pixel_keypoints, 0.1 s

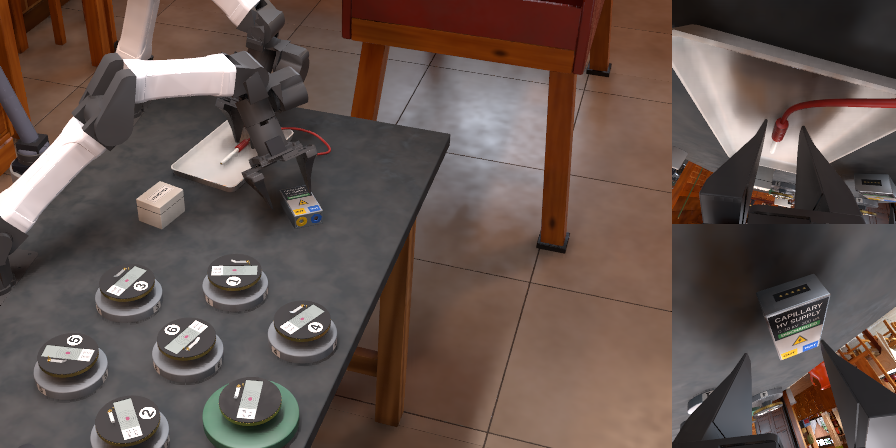R -87 -53 1881, 39 90 17, 89 -42 19, 75. L -182 -170 2087, -30 93 20, 88 35 -33, 35. Camera 1115, 1 -81 -59

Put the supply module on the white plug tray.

R429361504433466505479432505 L427290500422380500399367500
